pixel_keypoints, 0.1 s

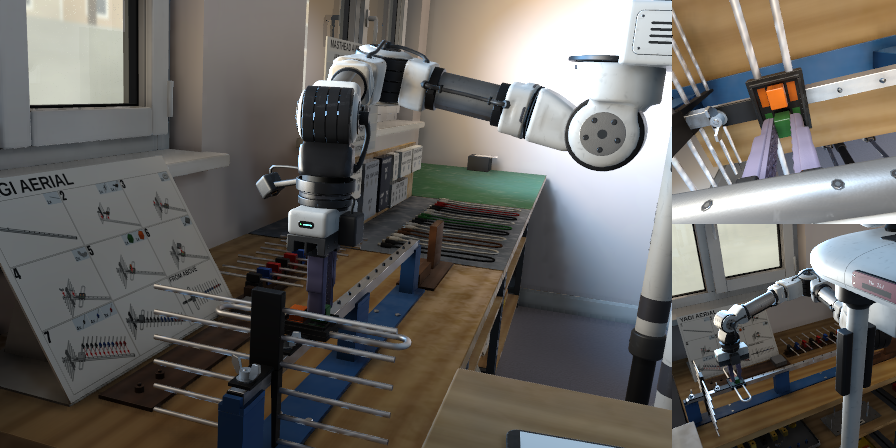R -19 94 809, -5 97 22, 34 -19 92, 15. Base. Camera 410, 6 -98 -21

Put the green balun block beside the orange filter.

R488479502480625510487618494 B500500500
